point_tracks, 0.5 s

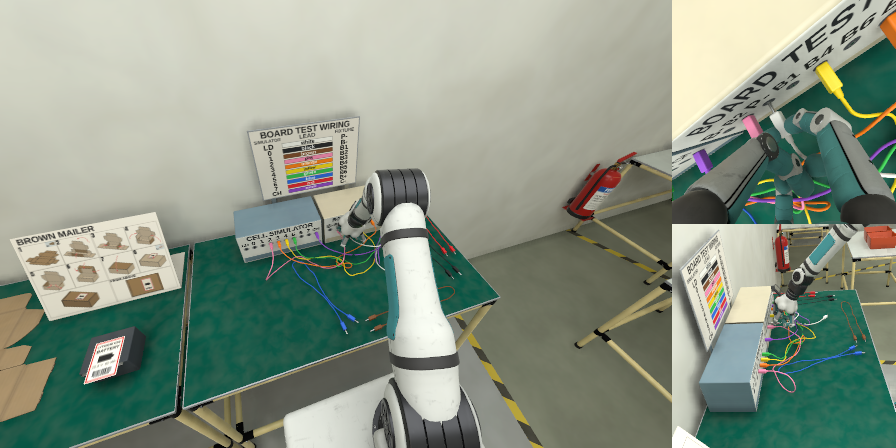R 47 30 1131, -16 28 95, 26 94 -23, 39, tips 0 28 100, 11 -2 143, 16 22 109, -16 22 108, -12 -2 143. Base. Camera 1731, 0 -73 -68
0: (352.4, 222.1, 1.017)
1: (344.1, 223.7, 1.137)
2: (347.9, 236.8, 1.124)
3: (0.000, 0.028, 0.100)
4: (0.011, -0.002, 0.143)
5: (0.016, 0.022, 0.109)
6: (-0.016, 0.022, 0.108)
7: (-0.012, -0.002, 0.143)
base: (0.000, 0.000, 0.000)

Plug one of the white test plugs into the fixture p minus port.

0: (351.1, 220.0, 1.026)
1: (343.1, 221.5, 1.147)
2: (346.8, 234.6, 1.133)
3: (0.000, 0.029, 0.100)
4: (-0.001, 0.000, 0.136)
7: (0.000, -0.001, 0.136)
